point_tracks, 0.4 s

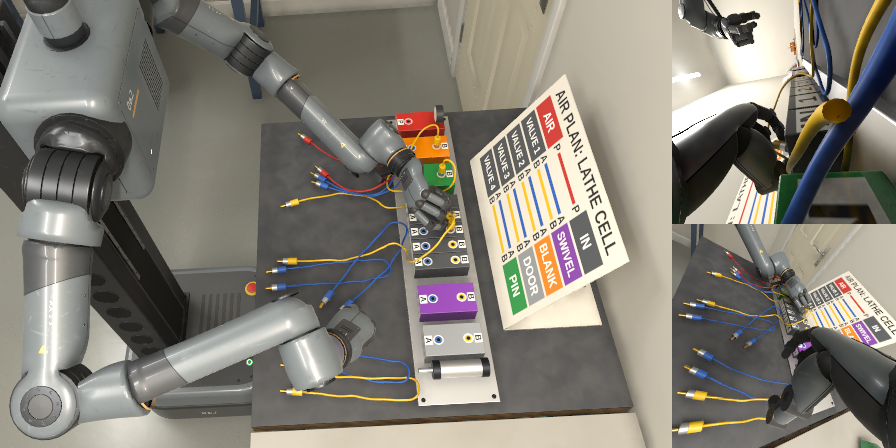R 16 210 1053, 4 54 84, 54 -72 43, 39, tips 17 9 116, 27 84 117, 6 44 75, -13 40 67. L 239 -19 1267, 88 46 11, 22 -60 77, 18, tips 20 -22 108, 26 -68 109, 6 -44 75, -13 -40 67. Base. Camera 1137, -5 -54 -84
0: (342.4, 316.3, 0.952)
1: (335.0, 358.3, 1.041)
2: (353.2, 331.0, 1.066)
3: (0.017, 0.009, 0.116)
4: (0.027, 0.084, 0.117)
5: (0.006, 0.044, 0.075)
6: (-0.013, 0.040, 0.067)
10: (399.6, 186.9, 1.254)
11: (450.4, 208.6, 1.281)
12: (449.0, 219.3, 1.252)
13: (0.020, -0.022, 0.108)
14: (0.026, -0.068, 0.109)
15: (0.006, -0.044, 0.075)
16: (-0.013, -0.040, 0.067)
base: (0.000, 0.000, 0.000)

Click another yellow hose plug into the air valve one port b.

0: (342.5, 316.2, 0.952)
1: (335.1, 358.3, 1.041)
2: (353.3, 330.9, 1.066)
10: (400.3, 185.9, 1.260)
11: (450.7, 207.6, 1.288)
12: (449.3, 218.0, 1.260)
13: (0.020, -0.023, 0.108)
14: (0.026, -0.067, 0.109)
16: (-0.013, -0.040, 0.066)
